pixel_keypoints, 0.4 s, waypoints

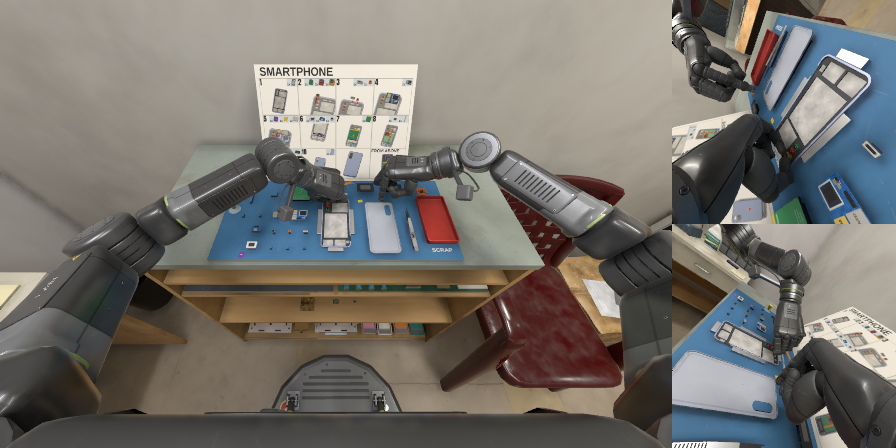R 118 -70 593, -33 50 80, -91 -40 -12, 0, tips 21 45 80, 17 48 125, 6 44 75, -10 40 66, -23 39 60. L -20 -64 652, -4 22 97, -100 -3 -4, 0, tips 17 -35 106, 19 -55 108, 7 -44 70, -10 -40 62, -22 -40 56. Base. Head 0 50. Camera 494, 0 -61 -79

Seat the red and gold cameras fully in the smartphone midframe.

R573407500t500500500i500500501m500499501r500500500l500500500 L493439503t500497499i500503499m500500499r500499500l500499499 B500500500 E499499
